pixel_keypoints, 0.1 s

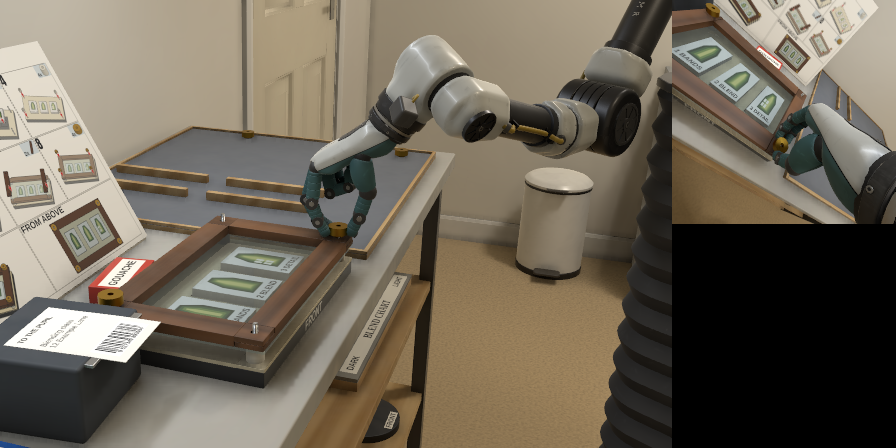R 4 2 1032, -3 94 34, -98 -10 19, 17, tips 15 31 124, 24 63 125, 6 63 124, -10 41 57, -22 41 51. Base. Camera 434, 3 -94 -35

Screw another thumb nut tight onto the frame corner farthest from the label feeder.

R504362498507504496495497502t503516495i498492497m500495498r499502499l500501500 B500500500
